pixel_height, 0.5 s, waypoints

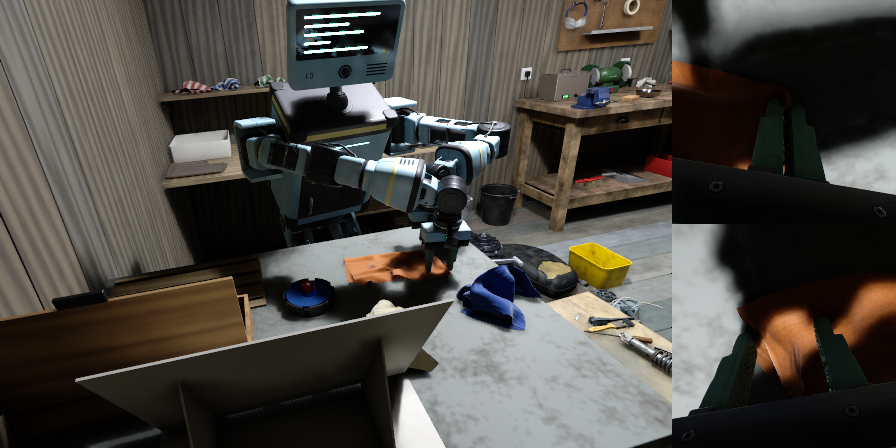R 229 542 884, -7 99 14, -99 -5 -11, 46. L 222 543 973, -3 100 -8, 99 4 10, 4. Base. Camera 558, -3 42 91, 100 7 0

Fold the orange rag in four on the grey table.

R438266011 L428250010501500500498 B500500500
